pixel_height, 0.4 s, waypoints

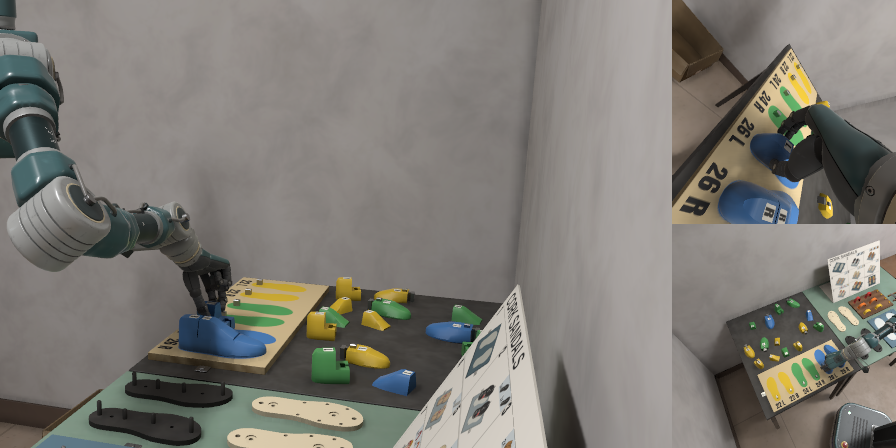R -229 450 1246, 30 95 -5, 21 -1 98, 40, tips 15 19 124, 24 73 125, 7 74 126, -10 43 56, -22 42 51. Base. Camera 511, 1 21 98, 100 -4 0

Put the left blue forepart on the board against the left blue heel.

R211276129500500500527t500487500i500514500m500514500r500497508l500498508 B500500500
